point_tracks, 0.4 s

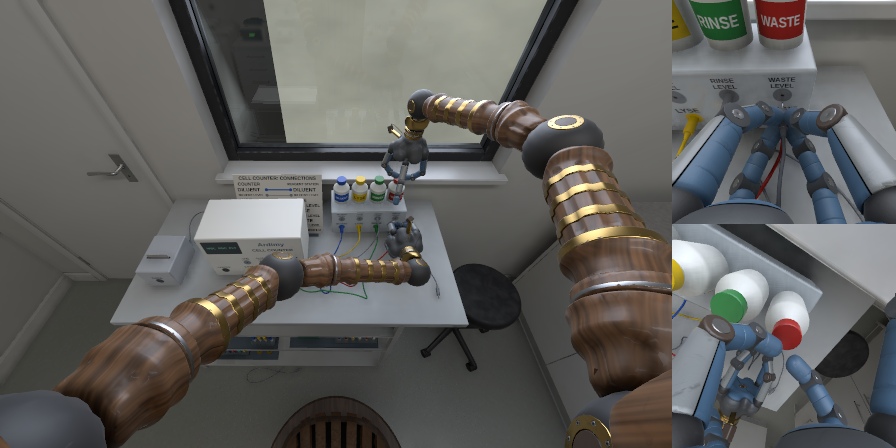R 241 -171 1007, -4 63 77, 96 23 -15, 13, tips 0 -16 163, 144 0 160, 0 17 162, -146 0 158. L 242 15 1054, 1 -46 89, 71 -63 -33, 8, tips 0 13 179, 14 0 178, 0 -15 179, -13 0 179. Base. Head 0 50. Camera 1745, 0 -64 -77
0: (407.3, 150.2, 0.914)
1: (395.0, 176.3, 1.010)
2: (403.9, 178.1, 1.005)
3: (0.000, -0.016, 0.163)
4: (0.144, 0.000, 0.160)
5: (0.000, 0.017, 0.162)
6: (-0.146, 0.000, 0.158)
10: (403.4, 243.0, 0.948)
11: (399.5, 224.7, 1.050)
12: (393.9, 229.1, 1.059)
13: (0.000, 0.013, 0.179)
14: (0.014, 0.000, 0.178)
15: (0.000, -0.015, 0.179)
16: (-0.013, 0.000, 0.179)
base: (0.000, 0.000, 0.000)
head: (0.001, 0.874)

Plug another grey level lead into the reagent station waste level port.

0: (407.1, 150.1, 0.915)
1: (394.9, 176.2, 1.010)
2: (403.8, 178.1, 1.005)
4: (0.146, 0.000, 0.157)
5: (0.000, 0.017, 0.163)
10: (402.5, 241.1, 0.954)
11: (398.1, 223.6, 1.057)
12: (394.1, 226.7, 1.064)
13: (0.000, 0.005, 0.175)
14: (0.006, 0.001, 0.173)
15: (-0.003, -0.004, 0.173)
16: (-0.002, -0.001, 0.173)
